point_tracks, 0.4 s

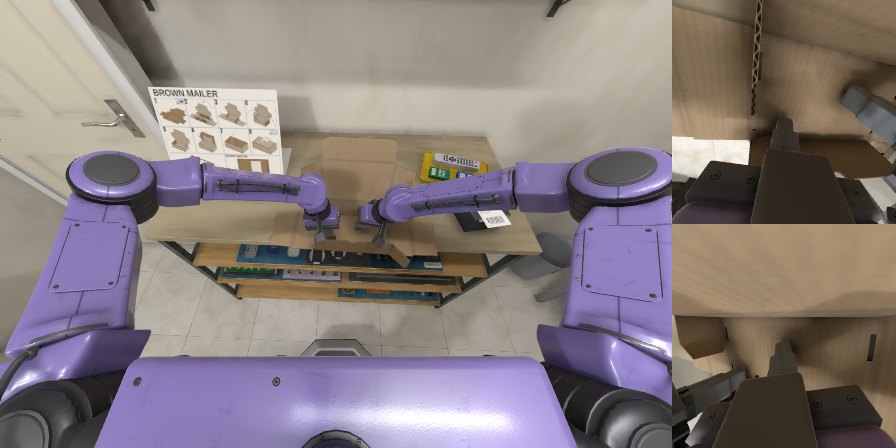R 73 4 743, -42 27 87, 91 16 39, 0. L -20 40 712, 20 58 79, 98 -6 -21, 0. Base. Head 0 57. Camera 1495, 0 -54 -84
0: (379.1, 212.9, 0.640)
1: (354.8, 223.8, 0.740)
2: (360.2, 224.8, 0.747)
10: (318.8, 212.0, 0.617)
11: (331.8, 235.5, 0.710)
12: (325.6, 235.8, 0.714)
base: (0.000, 0.000, 0.000)
head: (0.000, 1.001)

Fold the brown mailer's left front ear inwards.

0: (378.3, 214.9, 0.647)
1: (354.5, 225.7, 0.747)
2: (360.0, 226.7, 0.755)
10: (317.2, 196.3, 0.604)
11: (332.0, 218.3, 0.704)
12: (325.8, 218.7, 0.709)
head: (0.002, 0.999)
